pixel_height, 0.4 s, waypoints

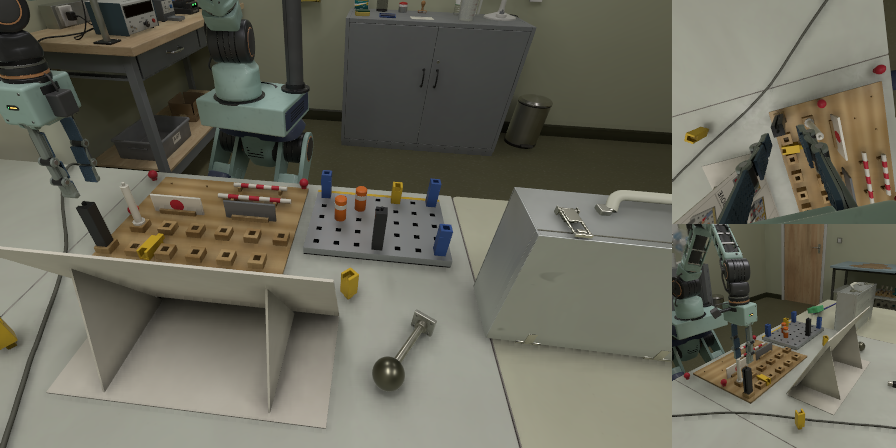R -474 355 559, -1 100 0, 12 1 99, 45. Base. Camera 533, 2 63 78, 100 -3 0

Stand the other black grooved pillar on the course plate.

R078181172499498500500 B500500500
